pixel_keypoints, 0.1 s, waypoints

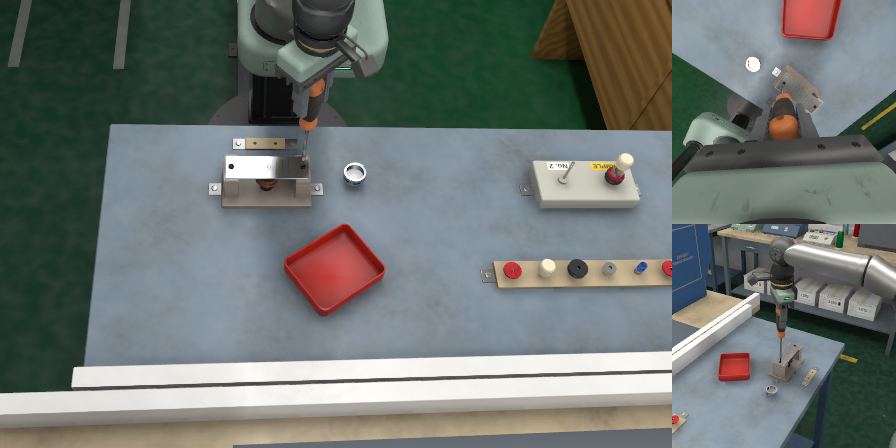R -36 -179 1089, -11 52 85, -68 58 -44, 33. Base. Camera 1067, 10 -52 -85

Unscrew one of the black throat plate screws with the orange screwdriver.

R482230505476311499472326511 B501500500
